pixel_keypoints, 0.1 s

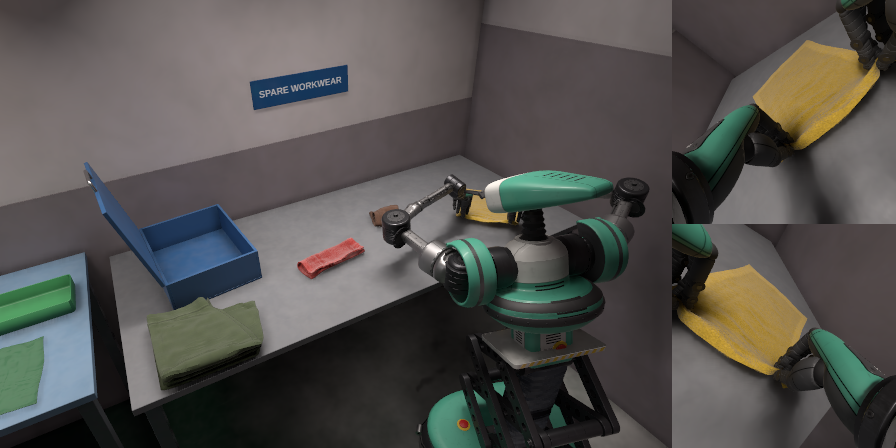R 690 -19 1735, 8 78 62, 32 -61 73, 0, tips 16 38 125, 22 51 126, 5 51 125, -13 47 122, -27 48 109. L 526 -43 1805, 8 79 60, -55 54 -64, 0, tips 16 -38 125, 22 -52 126, 3 -52 126, -12 -47 121, -28 -49 109. Base. Camera 1003, -4 -84 -55

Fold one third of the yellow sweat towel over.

R679448496673488496673483496t503536482i497479491m500491495r500500500l500500500 L629439494626478495628474495t504463482i497521491m502509495r500500500l500500500 B500500500
